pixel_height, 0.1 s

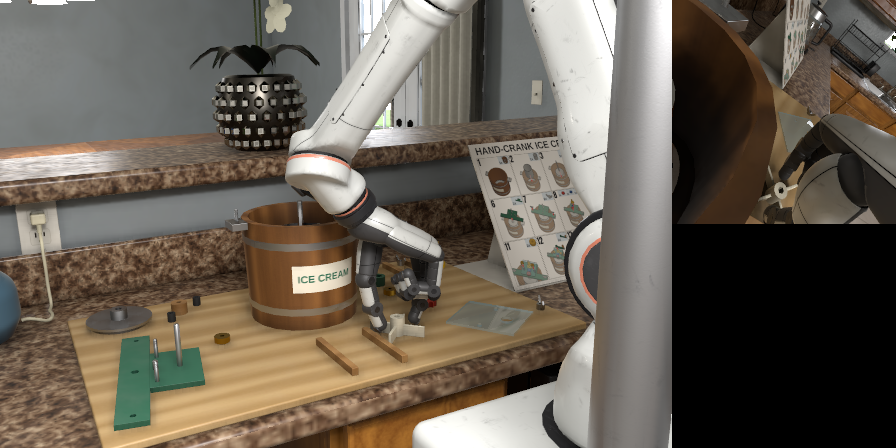R 86 386 972, 0 100 0, 91 0 42, 23, tips 21 35 176, 22 97 178, 9 62 105, -14 57 94, -30 56 84. Base. Camera 430, -1 24 97, 100 3 0

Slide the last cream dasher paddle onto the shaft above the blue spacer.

R397314044500500500493t500505500i499495500m500499500r500500500l500500500 B500500500
